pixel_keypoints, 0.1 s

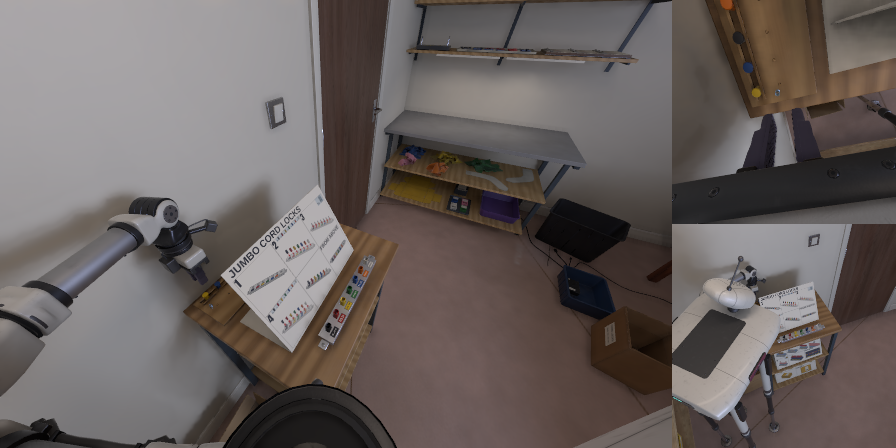R -372 146 617, 1 75 66, 88 30 -36, 19. Base. Camera 681, 0 -75 -66

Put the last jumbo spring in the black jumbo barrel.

R346555555361591548370599549 B500500500
